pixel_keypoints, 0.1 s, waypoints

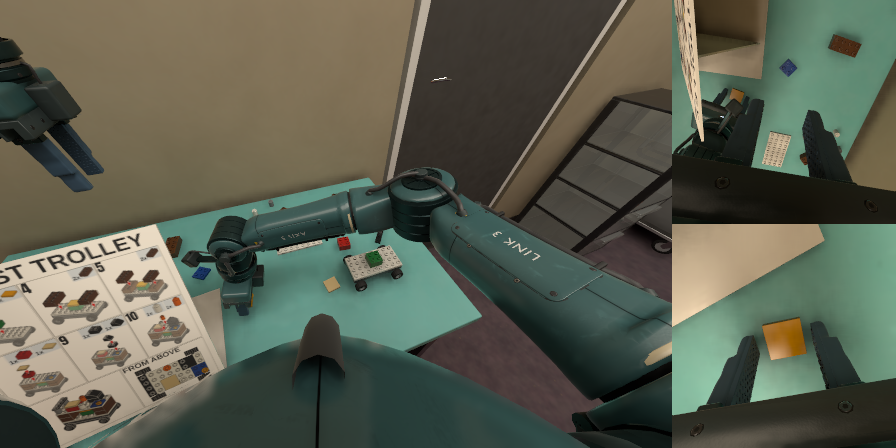R -208 172 512, -18 71 69, -16 -71 69, 47. L -368 -73 328, 0 70 71, -33 -67 66, 36. Base. Head -3 46. Camera 501, 0 -70 -72

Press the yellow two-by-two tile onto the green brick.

R403567506409620533411604479 L161283499257410499241440499 B500500500 E503500
